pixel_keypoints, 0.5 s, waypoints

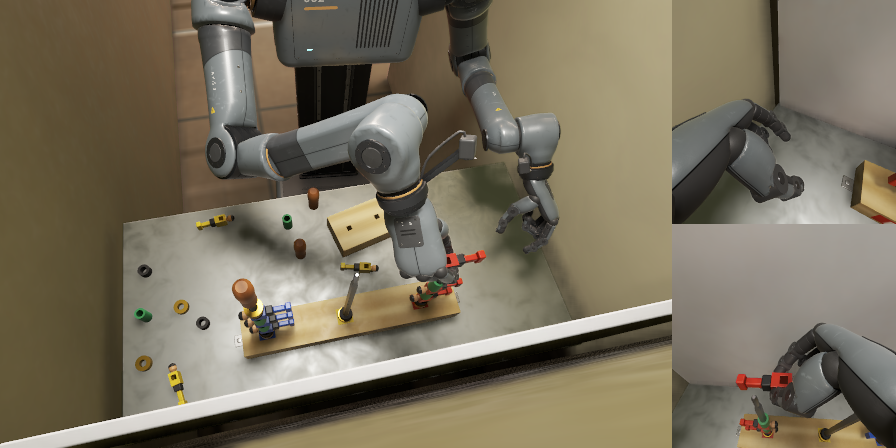R 164 56 605, 50 28 82, -5 95 -30, 5, tips 17 30 123, 25 59 125, 6 45 63, -14 43 56. L 387 27 880, -42 71 56, -83 -56 9, 32, tips 17 -13 123, 27 -80 125, 6 -44 75, -13 -40 66. Camera 949, 4 -41 -91

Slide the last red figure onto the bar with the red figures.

R605509515628532511628551513t504514496i499485494m500499500r500500500 L718455500668508499687527500t500500500i500500500m500500499r500500499
